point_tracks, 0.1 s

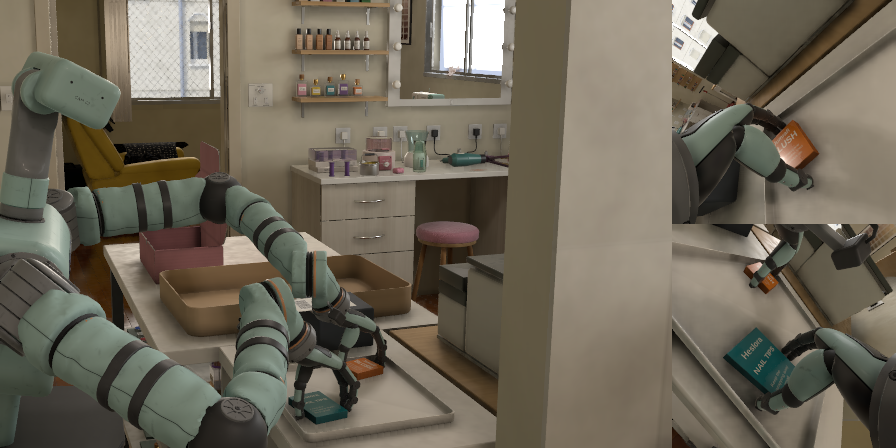R -20 278 1400, 0 98 21, 86 -10 49, 65, tips 13 0 104, 17 79 105, 3 78 105. L 43 244 1574, 0 98 21, -81 12 -57, 70, tips 12 2 104, 18 -80 105, 4 -80 105. Base. Camera 567, 1 -98 -20
0: (321.7, 330.8, 1.375)
1: (297.1, 411.8, 1.379)
2: (346.0, 400.5, 1.421)
3: (0.013, 0.000, 0.104)
4: (0.017, 0.079, 0.105)
5: (0.003, 0.078, 0.105)
10: (360.5, 298.3, 1.548)
11: (338.7, 371.3, 1.548)
12: (380.5, 360.3, 1.599)
13: (0.012, 0.002, 0.104)
14: (0.018, -0.080, 0.105)
15: (0.004, -0.080, 0.105)
base: (0.000, 0.000, 0.000)

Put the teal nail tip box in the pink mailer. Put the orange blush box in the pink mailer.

0: (321.3, 331.7, 1.375)
1: (299.0, 412.2, 1.381)
2: (343.3, 402.0, 1.419)
3: (0.013, 0.005, 0.104)
4: (0.017, 0.073, 0.105)
5: (0.003, 0.074, 0.105)
10: (360.0, 298.8, 1.549)
11: (340.0, 371.3, 1.551)
12: (378.4, 361.2, 1.598)
13: (0.013, -0.002, 0.104)
14: (0.018, -0.075, 0.105)
15: (0.004, -0.076, 0.105)
